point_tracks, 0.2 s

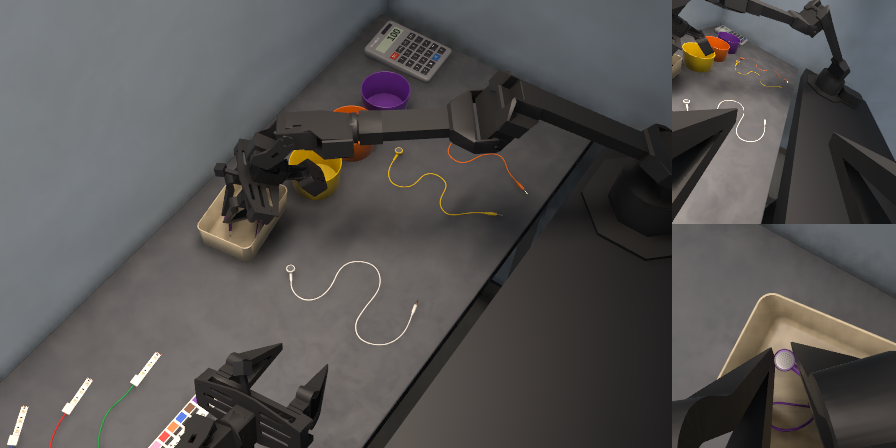R -172 -14 1393, -49 59 64, -22 -79 57, 13. L -45 168 1033, 55 -45 70, 83 30 -46, 66. Camera 1198, -1 -57 -82
0: (261.0, 167.3, 1.317)
1: (230.3, 222.4, 1.384)
2: (227.2, 206.3, 1.403)
10: (234.7, 425.0, 0.949)
11: (327.6, 377.0, 1.013)
12: (269.3, 350.0, 1.053)

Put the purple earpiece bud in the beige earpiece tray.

0: (261.5, 172.0, 1.327)
1: (231.8, 224.3, 1.398)
2: (229.6, 213.1, 1.411)
10: (234.8, 425.1, 0.949)
11: (327.7, 377.1, 1.013)
12: (269.4, 350.0, 1.052)
